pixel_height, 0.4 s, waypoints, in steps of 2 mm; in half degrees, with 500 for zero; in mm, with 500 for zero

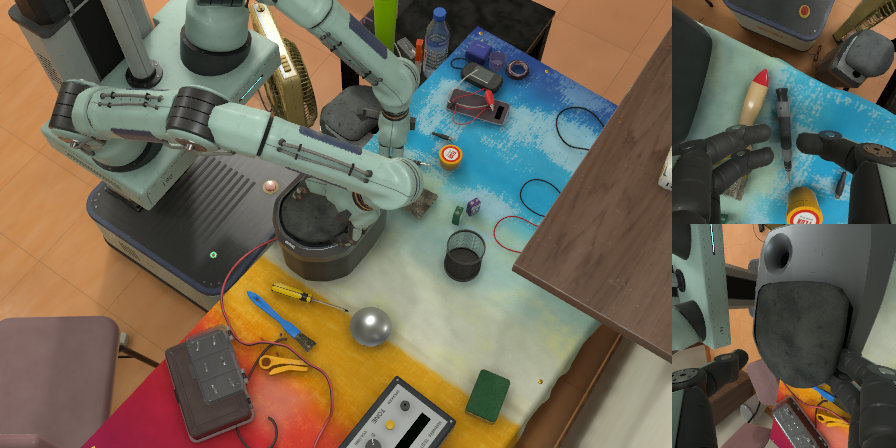R -96 1461 783, -52 82 23, 69 56 -46, 93, tips 0 -59 177, 15 58 178, -15 56 179. L 63 1626 1026, 0 100 0, 19 0 98, 26, tips 0 26 158, 15 -23 159, -15 -23 159. Camera 2341, -4 89 46, 100 4 0

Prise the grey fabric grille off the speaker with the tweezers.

R320213440500500500501t500500500i499500500m499501500 L393157351500500500501t500500500i500499501m500499500
